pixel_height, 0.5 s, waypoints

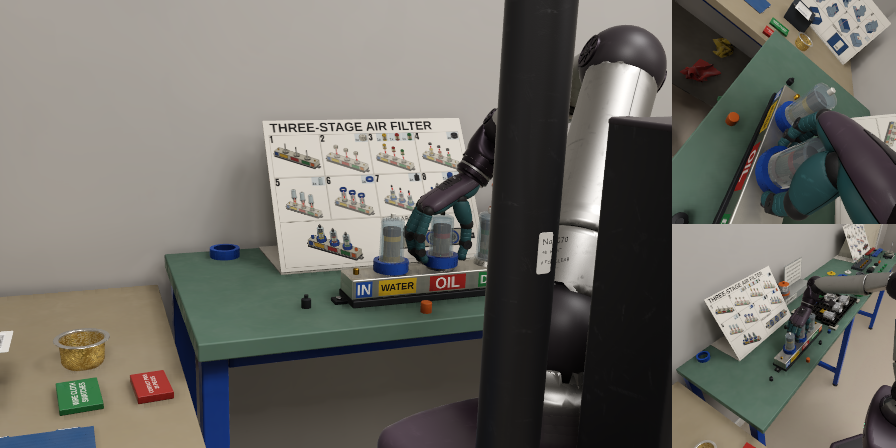R 181 339 1210, 0 100 0, -97 0 -25, 54, tips 15 9 124, 21 78 125, 3 79 126, -13 77 122, -28 80 109. Base. Camera 409, 0 23 97, 100 -2 0

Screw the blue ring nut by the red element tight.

R440253071500508500480t503544489i500477495m501485497r500495500l500493500 B500500500
